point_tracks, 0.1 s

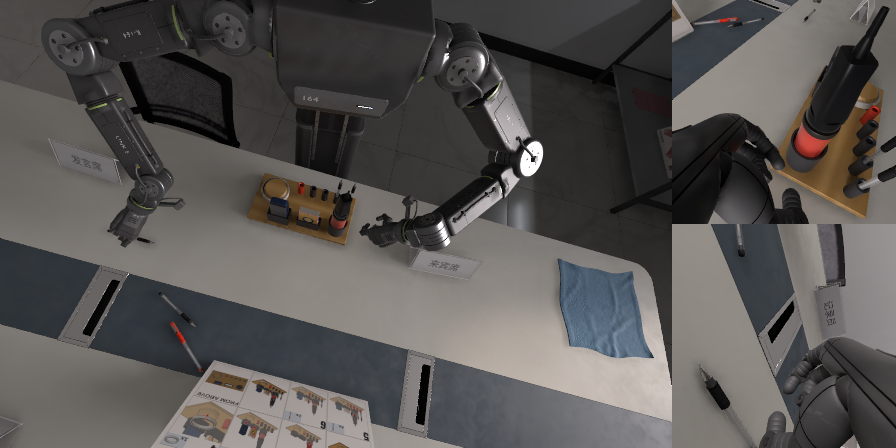R -567 22 858, -64 18 75, -24 88 -41, 10, tips 15 23 90, 15 56 92, 5 36 62, -8 34 55, -18 32 50. L 102 -7 877, -17 -38 91, 85 -52 -5, 11, tips 14 -23 90, 15 -56 91, 5 -36 62, -8 -33 56, -17 -33 50. Base. Camera 935, 14 -39 -91
0: (135.7, 223.4, 0.768)
1: (131.4, 226.3, 0.864)
2: (125.7, 236.1, 0.852)
3: (0.015, 0.023, 0.090)
4: (0.015, 0.056, 0.092)
5: (0.005, 0.036, 0.062)
6: (-0.008, 0.034, 0.055)
7: (-0.018, 0.032, 0.050)
10: (385.1, 238.4, 0.768)
11: (376.1, 217.5, 0.876)
12: (366.7, 223.2, 0.878)
13: (0.014, -0.023, 0.090)
14: (0.015, -0.056, 0.091)
15: (0.005, -0.036, 0.062)
16: (-0.008, -0.033, 0.056)
17: (-0.017, -0.033, 0.050)
base: (0.000, 0.000, 0.000)

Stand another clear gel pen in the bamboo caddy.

0: (138.6, 225.7, 0.783)
1: (134.0, 228.3, 0.879)
2: (128.6, 237.8, 0.866)
3: (0.014, 0.023, 0.090)
4: (0.015, 0.055, 0.091)
5: (0.005, 0.037, 0.062)
7: (-0.018, 0.033, 0.050)
10: (385.2, 238.4, 0.768)
11: (376.2, 217.5, 0.876)
12: (366.7, 223.3, 0.878)
13: (0.014, -0.023, 0.091)
